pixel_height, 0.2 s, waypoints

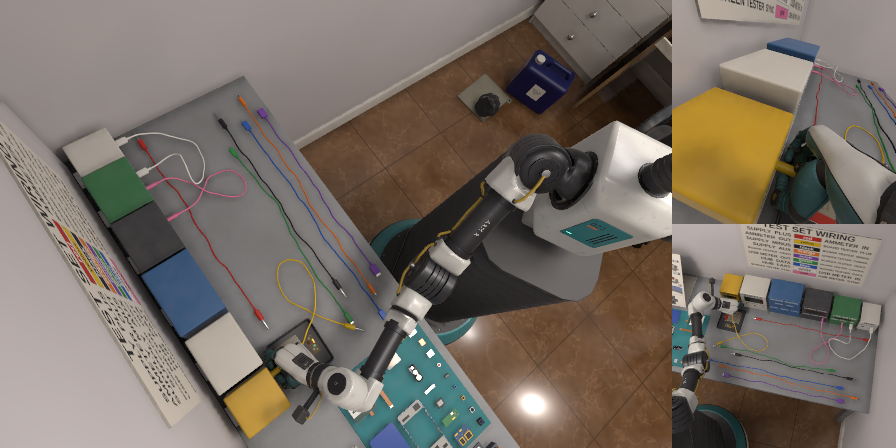R 52 1087 -39, -34 91 -25, -60 0 80, 9, tips 17 30 106, 18 64 108, 7 43 68, -10 42 58, -22 41 53. Base. Camera 1118, 18 94 30, 98 -18 0

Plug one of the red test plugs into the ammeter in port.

R274370034500500500501t500499501i500500500m500500505r500499504l500499502 B500500500
